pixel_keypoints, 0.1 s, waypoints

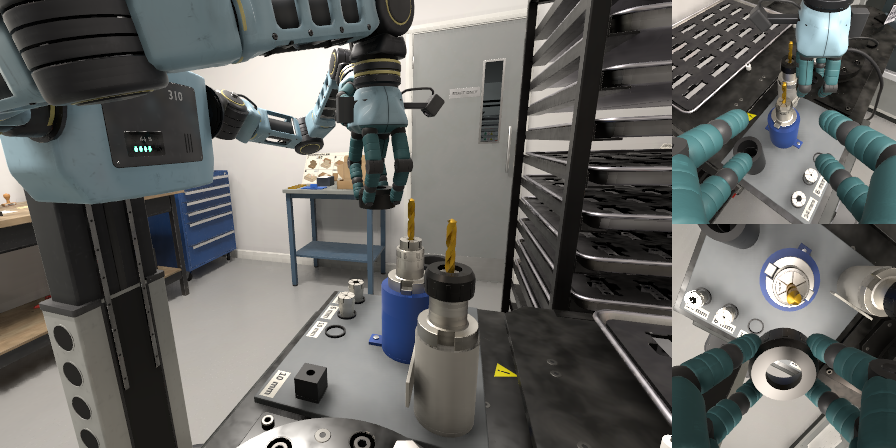R 56 -44 458, 3 97 24, 21 23 -95, 30, tips 19 -23 130, 19 23 131, -19 22 131, -19 -22 130. L 66 -193 601, 19 73 -65, -98 8 -19, 49, tips 19 32 131, 19 -33 131, -19 -33 131, -19 32 131. Base. Camera 325, -4 -97 -24

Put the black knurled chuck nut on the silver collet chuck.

R572277491563417474578419508t499526489i501458476m501461477r501540477 L520294499515341499554340501t500501500m500500500r500500500 B500500500
